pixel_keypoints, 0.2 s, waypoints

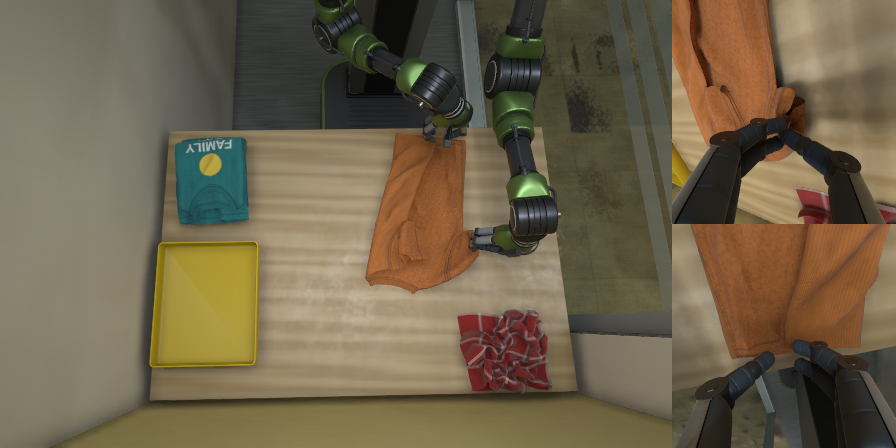R 274 -232 1119, -1 22 97, -99 -12 1, 20, tips 0 -19 146, 12 17 147, -12 18 147. L 351 53 1047, -41 17 89, 86 40 32, 0, tips 0 5 142, 12 -7 144, -12 -7 144. Base. Camera 1093, 1 -22 -97

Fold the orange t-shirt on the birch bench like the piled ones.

R610336505607369505589366505t500500500i500501500m500500500 L679520500t500484491i500512494m500512494 B500500500
